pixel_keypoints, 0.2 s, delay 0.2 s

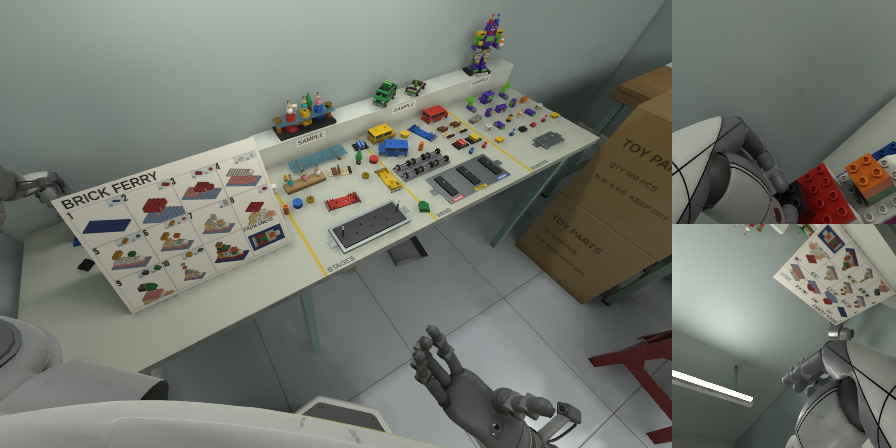R 166 164 336, -25 -72 -65, -75 -28 60, 104, tips 9 -10 133, 25 112 135, 7 113 135, -11 113 131. L -709 -46 786, 1 60 80, 37 74 -56, 6, tips 17 -34 122, 18 -65 124, 7 -48 73, -11 -44 65. Base. Camera 700, 0 -61 -80

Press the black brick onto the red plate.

R637763499t500500500i500500500m500500500r500500500 L204433520240484520241477514t500494498i501505498m500500496r500499497 B500500500
